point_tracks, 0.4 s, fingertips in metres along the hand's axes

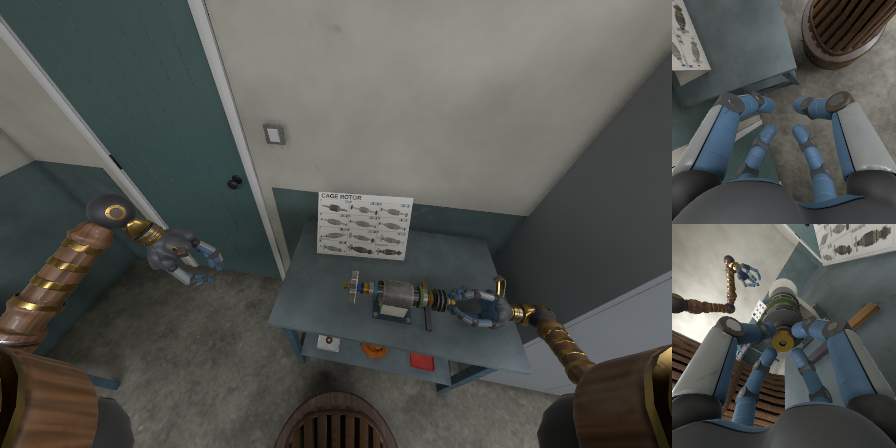R 429 286 811, -98 -13 12, -3 80 61, 39, tips 0 -29 178, 29 0 178, 0 29 179, -29 0 178. L -395 149 701, 42 63 65, 25 61 -75, 42, tips 0 31 179, 31 0 179, 0 -31 179, -31 0 179. Base. Head 0 46. Camera 896, 0 -69 -72
0: (488.9, 307.6, 0.797)
1: (456.4, 297.1, 0.794)
2: (450.7, 306.5, 0.829)
3 thumb: (0.000, -0.029, 0.178)
4 index: (0.029, 0.000, 0.178)
5 middle: (0.000, 0.029, 0.179)
6 ring: (-0.029, 0.000, 0.178)
10: (174.4, 249.3, 0.623)
11: (206.9, 278.4, 0.678)
12: (210.3, 263.0, 0.725)
13 thumb: (0.000, 0.031, 0.179)
14 index: (0.031, 0.000, 0.179)
15 middle: (0.000, -0.031, 0.179)
16 ring: (-0.031, 0.000, 0.179)
base: (0.000, 0.000, 0.000)
head: (-0.002, 0.804)

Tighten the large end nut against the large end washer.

0: (488.7, 307.7, 0.797)
1: (456.9, 304.1, 0.782)
2: (450.1, 299.9, 0.841)
3 thumb: (0.000, -0.030, 0.178)
5 middle: (0.000, 0.030, 0.179)
6 ring: (-0.030, 0.000, 0.178)
10: (174.3, 249.5, 0.623)
11: (206.8, 278.5, 0.678)
12: (210.3, 263.1, 0.725)
13 thumb: (0.000, 0.031, 0.178)
15 middle: (-0.001, -0.032, 0.179)
16 ring: (-0.031, 0.000, 0.178)
head: (-0.004, 0.807)
